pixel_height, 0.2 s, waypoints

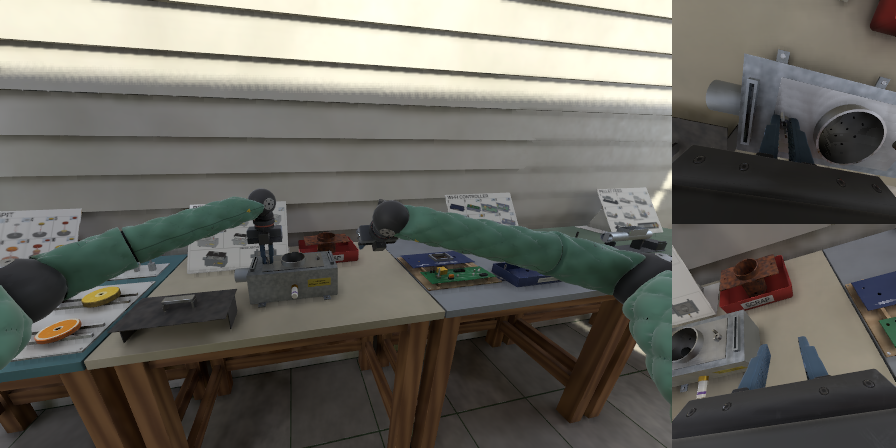R 108 294 682, -13 66 74, 99 0 16, 40. L -240 364 713, 0 100 0, 98 0 19, 13. Base. Camera 492, 0 31 95, 100 0 0

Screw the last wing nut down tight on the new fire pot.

R368244198500500500500 L267259128500556500487 B500500500
